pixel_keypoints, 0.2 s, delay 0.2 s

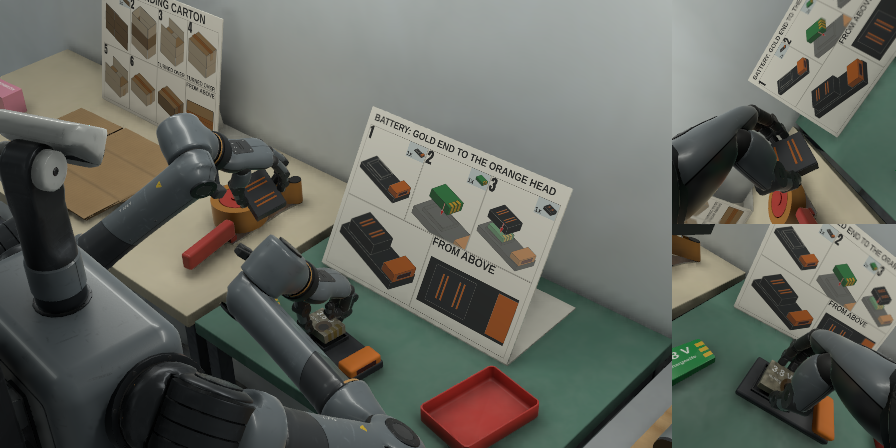R -24 156 1746, -3 76 65, 78 -39 49, 39, tips 17 21 123, 26 76 124, 6 76 124, -13 40 59. L -131 -56 1845, 6 58 81, -83 48 -28, 52, tips 17 -13 124, 27 -82 125, 6 -82 125, -14 -43 57. Camera 1173, -5 -82 -57

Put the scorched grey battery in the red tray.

R508561469497648476518627472t501514497i499492499m500494499r500501499 L415384500410462501437439499t503467492i499517498m500519496r500500500
